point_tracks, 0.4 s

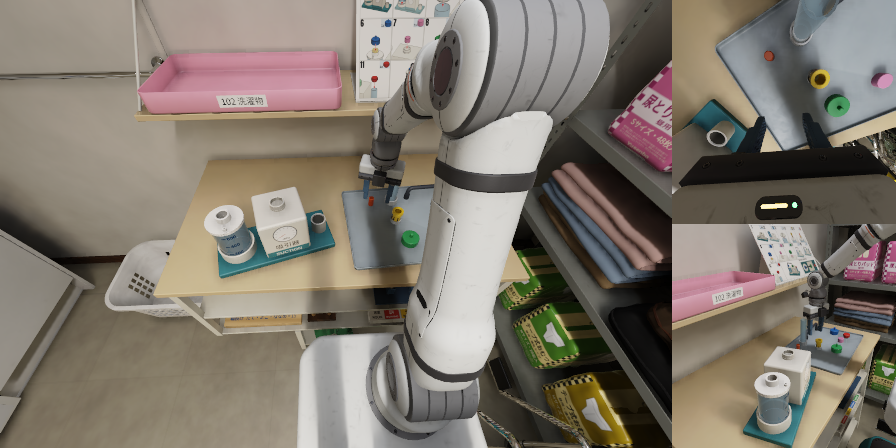R 118 -80 744, 0 62 78, 96 22 -17, 53. Camera 1443, 0 -62 -78
0: (381.9, 161.5, 0.650)
1: (363.5, 192.7, 0.750)
2: (388.4, 197.7, 0.738)

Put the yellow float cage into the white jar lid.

0: (405.6, 171.8, 0.700)
1: (385.6, 199.7, 0.801)
2: (409.3, 204.4, 0.788)
